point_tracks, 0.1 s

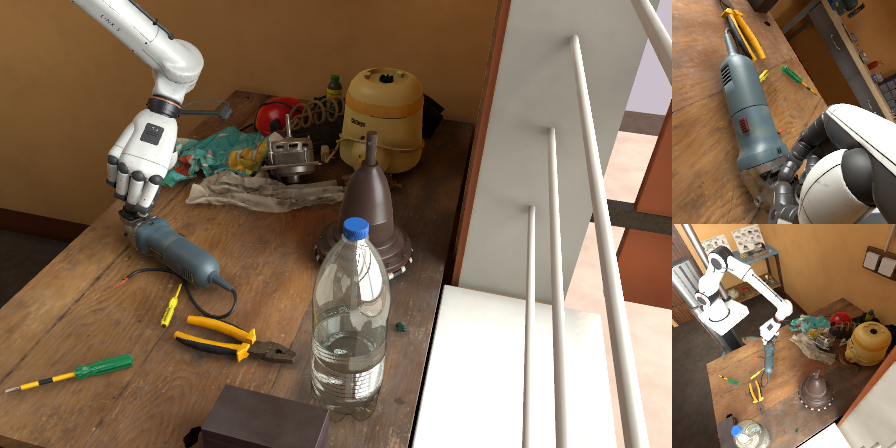R -378 -26 1233, -32 78 54, -8 55 -83, 0, tips 24 55 155, 26 77 157, 9 61 102, -14 57 91, -30 56 82. Base. Camera 1511, 3 -83 -56
0: (154.4, 159.9, 1.168)
1: (146.6, 207.5, 1.241)
2: (143.3, 212.8, 1.225)
3: (0.024, 0.055, 0.155)
4: (0.026, 0.077, 0.157)
5: (0.009, 0.061, 0.102)
6: (-0.014, 0.057, 0.091)
7: (-0.030, 0.056, 0.082)
base: (0.000, 0.000, 0.000)

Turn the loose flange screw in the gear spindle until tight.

0: (152.2, 162.8, 1.159)
1: (148.0, 207.4, 1.241)
2: (141.6, 212.3, 1.226)
3: (0.025, 0.062, 0.151)
4: (0.027, 0.071, 0.153)
5: (0.009, 0.061, 0.097)
6: (-0.014, 0.057, 0.087)
7: (-0.029, 0.057, 0.078)
